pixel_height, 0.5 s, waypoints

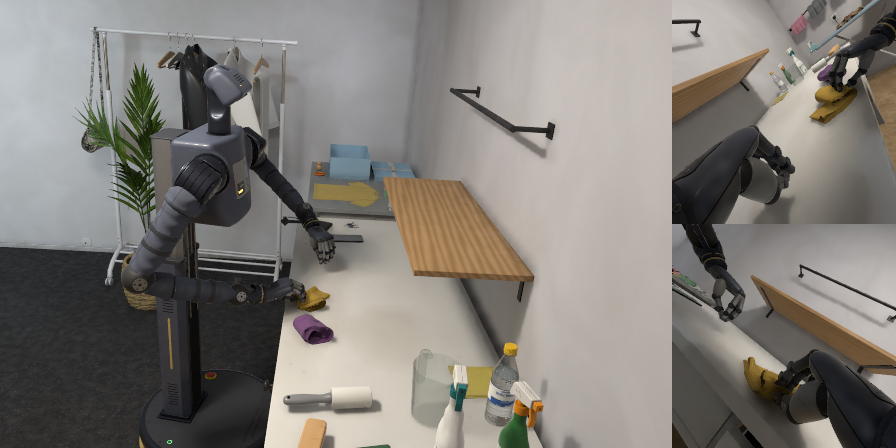R -74 916 1707, 64 70 32, 62 -72 32, 3, tips 18 45 122, 24 62 126, 4 63 126, -13 56 122, -28 57 109. L 1 886 1967, 21 92 -33, -50 39 77, 0, tips 10 -42 121, 21 -48 125, 4 -51 126, -13 -51 122, -27 -53 109. Base. Camera 1042, 2 35 94, 100 -6 0

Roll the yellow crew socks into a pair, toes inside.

R292297135492495514497t503531481i496474489m501487495r500499500l500499500 L321260156500500500500t499500500i500501499m501502499r500500500 B500500500
